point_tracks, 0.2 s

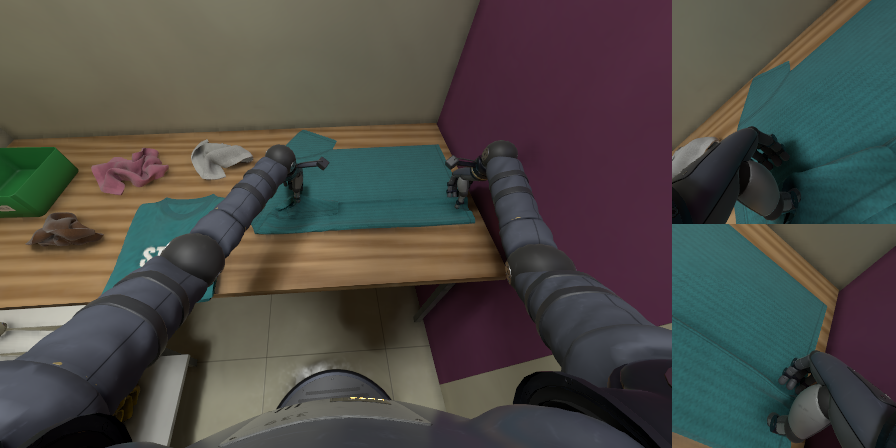R 375 -77 836, 0 78 63, 0 -63 78, 41, tips 15 19 125, 21 75 125, 4 75 125, -13 75 122, -28 76 109. L -121 -100 848, 1 67 74, 4 74 -67, 41, tips 15 -19 124, 21 -74 125, 4 -75 126, -13 -75 121, -27 -77 109. Base. Head -5 54. Camera 663, 0 -58 -81
0: (465.5, 163.8, 0.760)
1: (457.0, 204.1, 0.812)
2: (450.3, 193.3, 0.859)
3: (0.015, 0.019, 0.125)
4: (0.021, 0.075, 0.125)
5: (0.004, 0.075, 0.125)
6: (-0.013, 0.075, 0.122)
7: (-0.028, 0.076, 0.109)
10: (292.8, 160.1, 0.759)
11: (296.9, 198.2, 0.828)
12: (298.0, 185.7, 0.868)
13: (0.015, -0.019, 0.124)
14: (0.021, -0.074, 0.125)
15: (0.004, -0.075, 0.126)
16: (-0.013, -0.075, 0.121)
17: (-0.027, -0.077, 0.109)
base: (0.000, 0.000, 0.000)
head: (-0.079, 0.951)

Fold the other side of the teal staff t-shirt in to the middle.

0: (465.8, 163.7, 0.758)
1: (456.6, 203.4, 0.815)
2: (450.2, 192.1, 0.860)
4: (0.021, 0.075, 0.126)
5: (0.004, 0.075, 0.126)
6: (-0.013, 0.074, 0.122)
10: (292.8, 159.9, 0.759)
11: (297.0, 197.6, 0.829)
12: (298.1, 185.0, 0.869)
16: (-0.012, -0.075, 0.121)
